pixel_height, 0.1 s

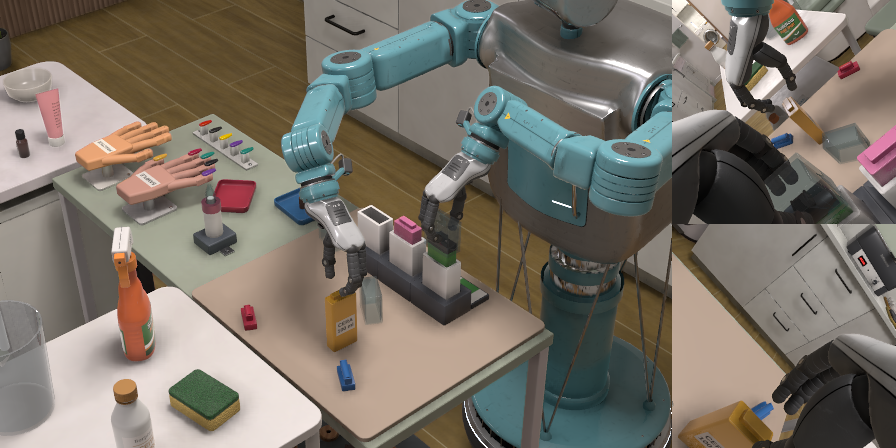R -29 1130 1458, -13 99 -10, 58 0 -82, 37, tips 15 21 125, 21 73 125, 4 73 126. L 147 1099 1551, -2 100 0, 78 2 63, 26, tips 14 -26 124, 21 -67 125, 4 -67 125. Base. Camera 1279, -2 57 82, 100 3 0

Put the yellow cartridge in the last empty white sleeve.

R339279146500500500499t500501500i501500500m500500500 L442229177500500500485t501484496i500510498m500506498 B500500500
